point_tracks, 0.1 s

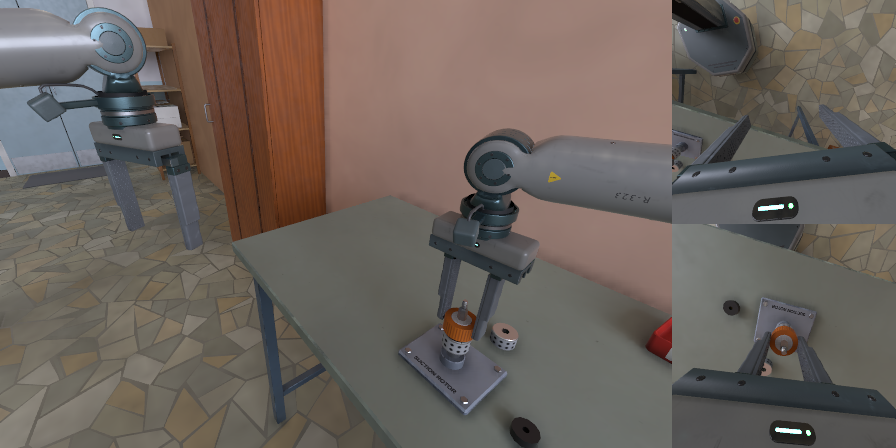R 201 154 497, 0 89 45, -66 -34 67, 48. L -279 10 497, 0 89 45, -90 -20 40, 128. Camera 1329, 0 -89 -45
0: (475.6, 255.6, 0.442)
1: (480.9, 330.9, 0.474)
2: (441.1, 307.6, 0.520)
10: (140.3, 155.4, 0.443)
11: (132.2, 220.4, 0.527)
12: (194.5, 239.6, 0.468)

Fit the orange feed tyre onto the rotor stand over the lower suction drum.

0: (474.6, 259.3, 0.445)
1: (476.7, 332.1, 0.480)
2: (442.9, 312.0, 0.519)
10: (140.2, 155.4, 0.443)
11: (132.1, 220.4, 0.527)
12: (194.4, 239.6, 0.468)
